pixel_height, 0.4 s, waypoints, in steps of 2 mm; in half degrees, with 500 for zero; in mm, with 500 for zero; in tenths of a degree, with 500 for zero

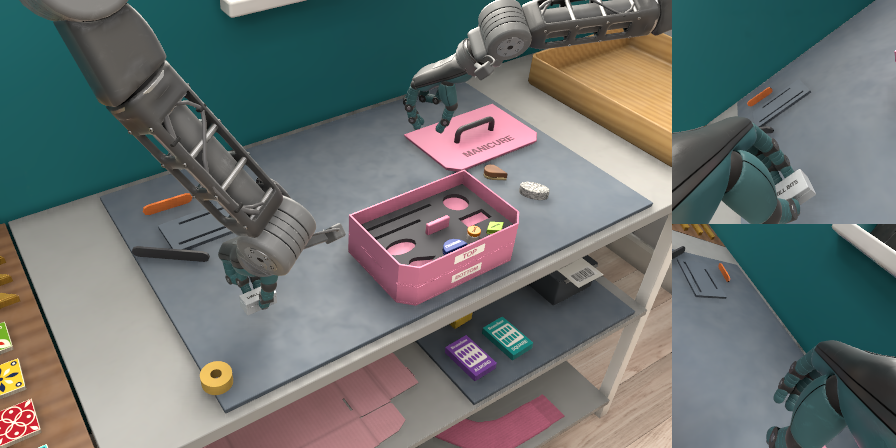R 171 673 1092, 0 100 0, -89 0 45, 25, tips 15 26 124, 23 66 125, 6 67 125, -10 40 66. L -111 729 715, 0 100 0, 54 0 -84, 20, tips 15 -30 124, 23 -65 126, 6 -65 125, -10 -43 56. Base. Camera 1560, 0 64 77, 100 0 0

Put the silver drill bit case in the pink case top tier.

R428122443500500500501t500500500i500500501m500500500r500500500 L306247443501501500485t501489497i499506498m500505498r500500500 B500500500
